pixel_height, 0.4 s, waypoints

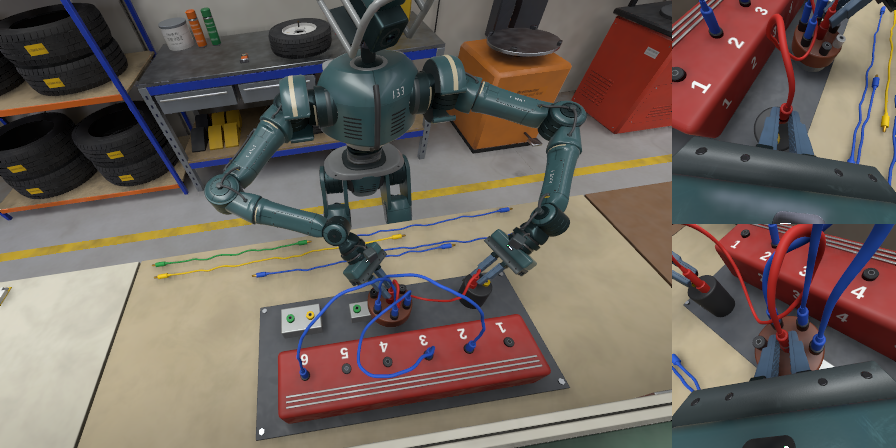R 81 715 370, 59 66 -46, -60 -1 -80, 14. L 318 712 399, -65 71 -28, -37 2 93, 14. Base. Camera 832, -6 76 64, 100 8 0

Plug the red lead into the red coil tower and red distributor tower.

R387290116503500501515 L478275120501500500515
